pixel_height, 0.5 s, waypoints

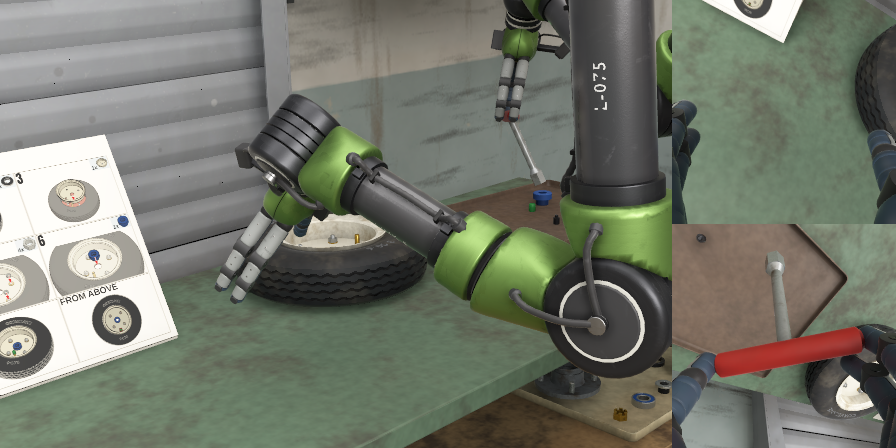R 278 282 1553, -19 97 -15, -20 -18 -96, 100, tips 0 -60 145, 12 62 146, -12 52 147. L -97 352 1056, -39 81 44, 52 -20 83, 126, tips 0 76 145, 12 -74 147, -12 -74 146. Base. Camera 505, -1 29 96, 100 4 0

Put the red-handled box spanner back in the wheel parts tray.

R576121182505553480481t500520501i500477501m500491500 L267254152t500500500i500500500m500500500 B500500500
